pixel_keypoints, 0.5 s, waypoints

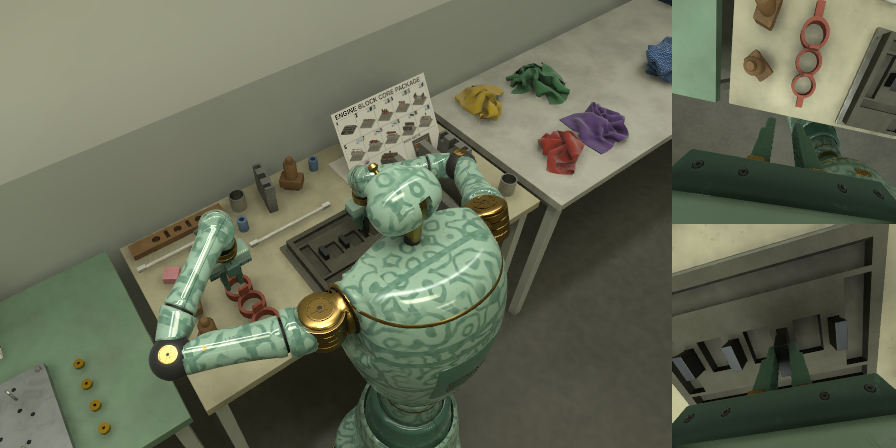R 90 0 1754, 4 65 76, 83 -45 34, 15. L -260 147 1352, 4 65 76, 82 -45 35, 24. Base. Camera 2221, -4 -65 -76

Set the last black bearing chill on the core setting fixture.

R526464505523504506529499504 L388542500 B500500500
